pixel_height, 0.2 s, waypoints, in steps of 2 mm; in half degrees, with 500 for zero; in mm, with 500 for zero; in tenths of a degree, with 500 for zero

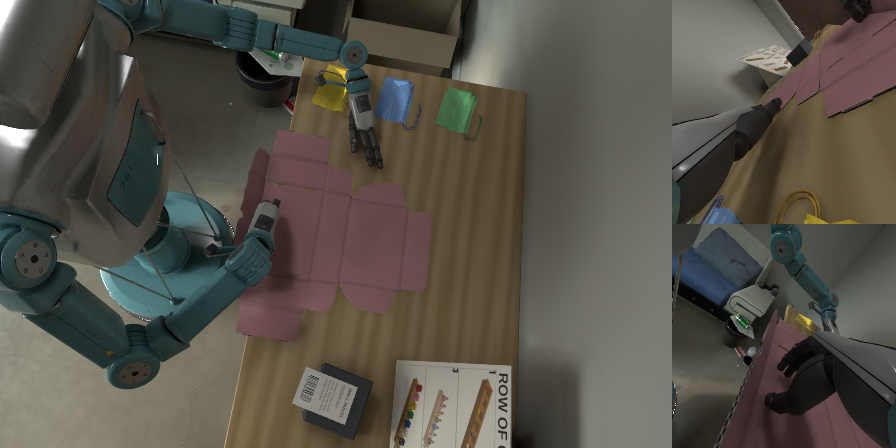R -81 1092 349, -4 98 19, 34 -17 93, 37, tips 15 21 124, 21 73 125, 4 73 125. L 157 1138 590, 10 95 -29, -31 31 90, 30, tips 55 -104 75, 26 -144 97, 4 -154 102. Base. Camera 1919, 8 95 30, 100 -8 0

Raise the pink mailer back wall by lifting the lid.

R263222412501500500501t500500500i500500500m500500500 L360142389500500500501t501500500i501501501m499500500 B500500500
